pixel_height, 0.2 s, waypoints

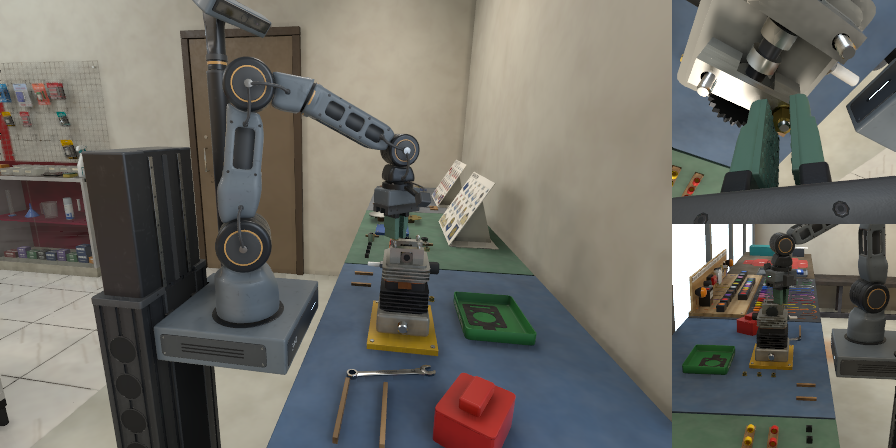R 140 228 823, 0 100 -1, -84 0 -54, 12. Base. Camera 456, 0 25 97, 100 -1 0

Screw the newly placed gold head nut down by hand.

R395232227500553500488 B500500500
